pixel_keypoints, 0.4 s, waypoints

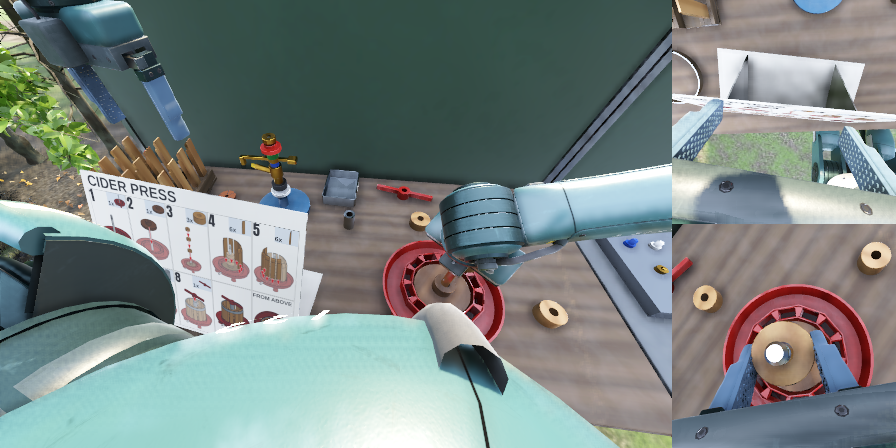R 221 52 413, 42 25 87, 65 59 -48, 49. L -262 -142 333, 0 64 77, 93 28 -24, 110. Base. Head 22 50. Camera 535, 0 -64 -77

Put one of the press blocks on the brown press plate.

R616562648602555604629588622 L235168499 B500500500 E500500
